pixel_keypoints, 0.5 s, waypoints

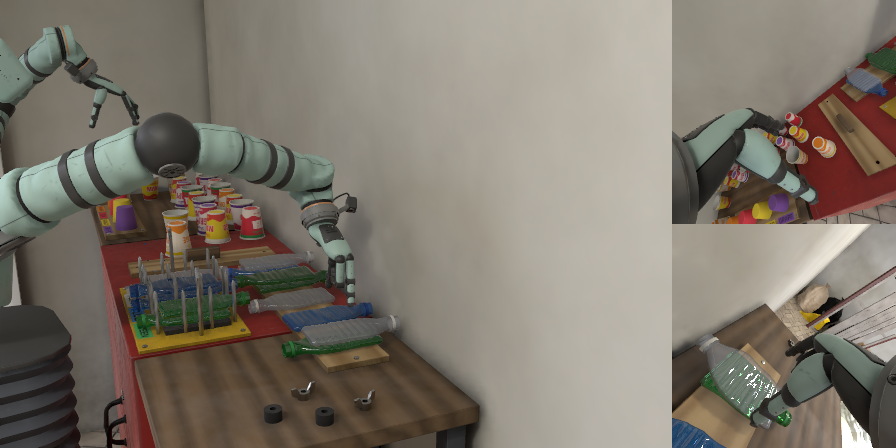R 5 113 1174, 1 97 25, 37 23 -90, 59, tips 13 -9 104, 13 87 104, 5 37 62. L -511 -234 1620, 2 97 25, -84 15 -52, 81, tips 13 10 103, 18 -89 104, 3 -90 105. Base. Camera 506, -2 -97 -25

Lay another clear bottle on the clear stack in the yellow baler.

R503553515496642514512667514t500501500i500500500m500499500 L274268500257350500300345500 B500500500
